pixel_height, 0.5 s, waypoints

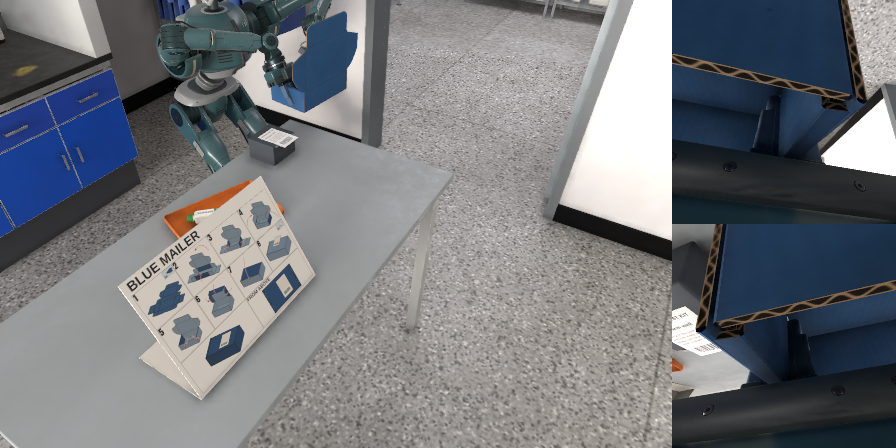R -154 827 1613, 38 88 -30, 62 0 78, 9. L -11 828 1800, 36 89 -28, 61 0 79, 9. Base. Camera 964, 0 66 76, 100 0 0

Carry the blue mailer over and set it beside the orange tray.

R292100138500500500498 L332077136500500500498 B507449501
